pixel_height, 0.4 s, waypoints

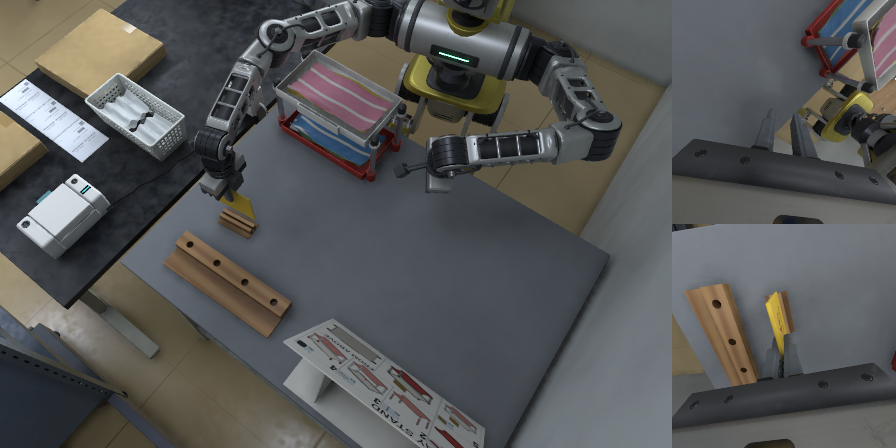R -262 1091 631, -1 100 0, 50 1 86, 3. L 209 1003 633, 1 93 38, 3 -38 93, 21. Base. Camera 1236, -1 89 45, 100 1 0

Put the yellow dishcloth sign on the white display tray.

R261138248500506499497 L430173233500500500500 B500500500
